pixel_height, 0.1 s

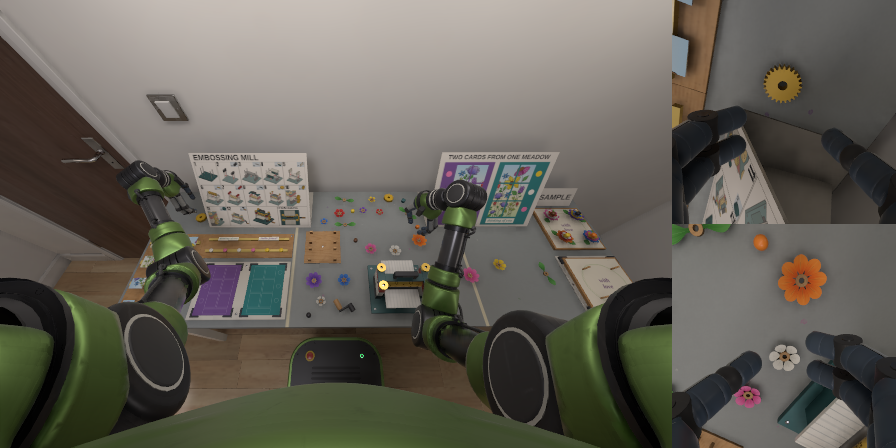R 285 668 422, 0 100 0, 65 0 -76, 31, tips 0 -25 145, 12 24 147, -12 23 146. L -570 701 543, 11 99 3, -26 0 96, 54, tips 0 36 145, 12 -35 146, -12 -35 146. Base. Head 0 57. Camera 801, 0 84 54, 100 0 0

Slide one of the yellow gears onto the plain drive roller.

R416224132t500500500i500501500m500501500 L191205085500500500501t500500500i500501499m500500500 B500500500
